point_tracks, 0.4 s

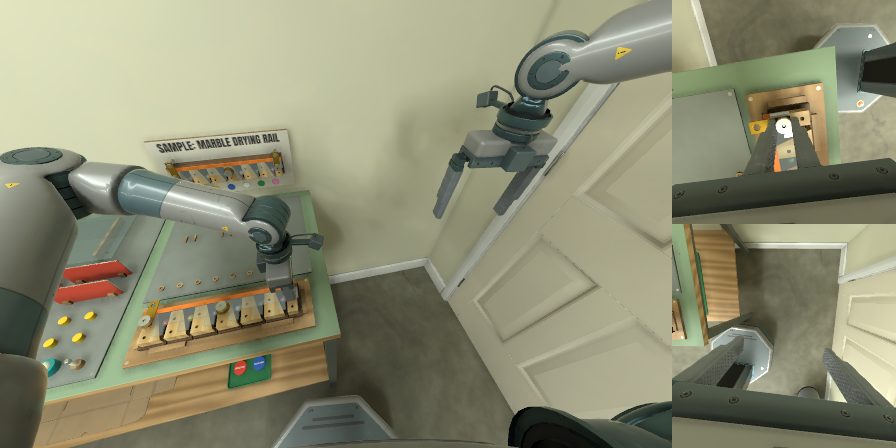R 290 -31 486, 0 70 71, 100 -5 5, 128. L -121 175 585, 1 70 71, 20 70 -69, 23. Base. Camera 603, 0 -70 -72
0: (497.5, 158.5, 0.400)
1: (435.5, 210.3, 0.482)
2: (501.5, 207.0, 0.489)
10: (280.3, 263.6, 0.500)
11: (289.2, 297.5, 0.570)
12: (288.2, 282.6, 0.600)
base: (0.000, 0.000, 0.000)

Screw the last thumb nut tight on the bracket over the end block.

0: (497.6, 158.5, 0.400)
1: (435.5, 210.3, 0.482)
2: (501.6, 206.9, 0.489)
10: (280.3, 264.5, 0.500)
11: (288.7, 293.8, 0.579)
12: (288.6, 286.7, 0.593)
base: (0.000, 0.000, -0.001)
